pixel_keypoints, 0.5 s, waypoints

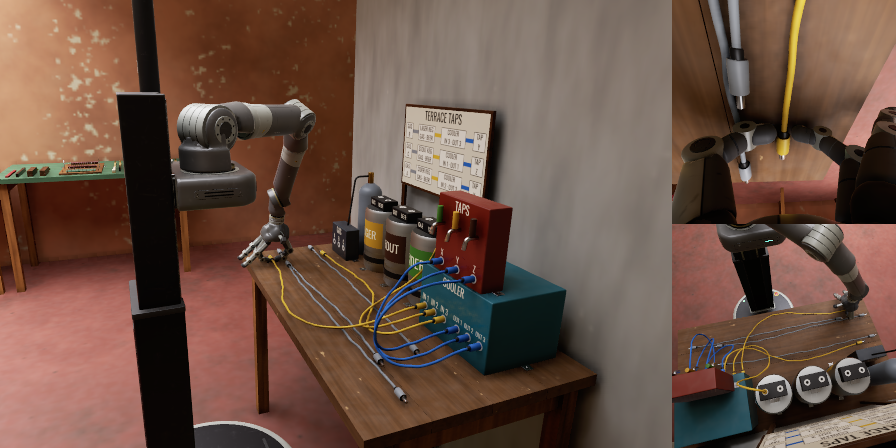R -259 151 1949, -15 91 38, -91 3 -42, 17, tips 0 -21 157, 30 122 159, 0 19 160, -30 123 158. Base. Camera 696, 2 -96 -28

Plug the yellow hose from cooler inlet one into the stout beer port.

R439515499438555497433555500t500506501i500502498m500491500r500502499 B500500500
